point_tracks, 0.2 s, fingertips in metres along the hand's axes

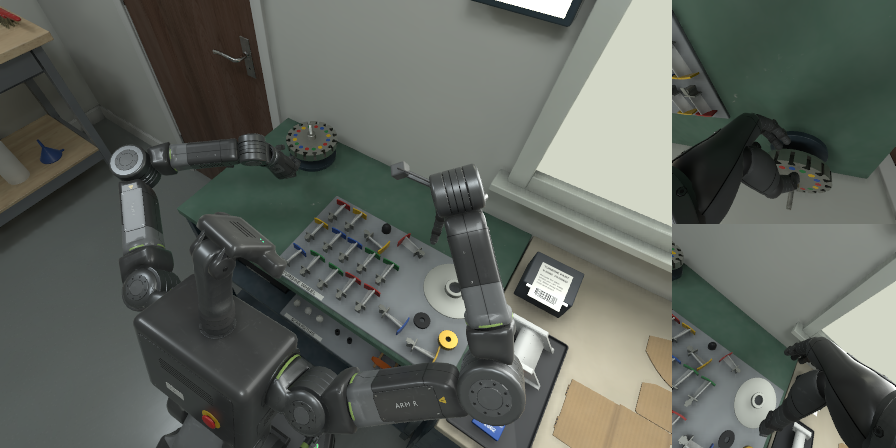R 226 -12 795, 1 60 80, 53 -69 50, 96, tips 15 -12 123, 21 106 124, 4 106 125, -13 107 122, -28 104 102. L -155 -210 1208, 18 -56 81, -37 -80 -47, 43, tips 15 -18 124, 24 -75 125, 6 -75 125, -10 -40 66, -22 -39 60. Base. Camera 943, -1 -59 -80
0: (459.5, 176.9, 0.698)
1: (433.7, 237.2, 0.766)
2: (455.5, 198.8, 0.824)
3 thumb: (0.015, -0.012, 0.123)
4 index: (0.021, 0.106, 0.124)
5 middle: (0.004, 0.106, 0.125)
6 ring: (-0.013, 0.107, 0.122)
7 little: (-0.028, 0.104, 0.102)
10: (273.5, 172.8, 1.110)
11: (281.0, 146.5, 1.193)
12: (289.6, 164.3, 1.222)
13 thumb: (0.015, -0.018, 0.124)
14 index: (0.024, -0.075, 0.125)
15 middle: (0.006, -0.075, 0.125)
16 ring: (-0.010, -0.040, 0.066)
17 little: (-0.022, -0.039, 0.060)
base: (0.000, 0.000, 0.000)

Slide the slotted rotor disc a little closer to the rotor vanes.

0: (459.6, 176.9, 0.698)
1: (433.8, 237.2, 0.766)
2: (455.6, 198.8, 0.824)
10: (266.3, 176.4, 1.131)
11: (284.0, 149.0, 1.201)
12: (287.6, 167.2, 1.237)
15 middle: (0.006, -0.076, 0.125)
